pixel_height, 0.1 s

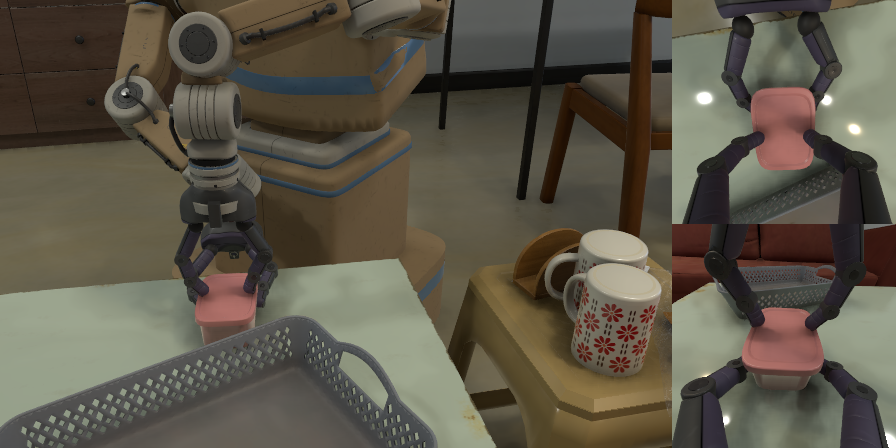R -151 495 740, 7 38 -92, -100 0 -8, 62, tips 0 -41 146, 0 37 147. L -147 451 710, 0 100 0, 100 0 6, 44, tips 0 30 146, 0 -30 147. Camera 519, 0 45 89, 100 1 0

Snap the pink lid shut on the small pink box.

R228298025500500500485t500512498i500482497 L225284067500500500499t500500500i500500499
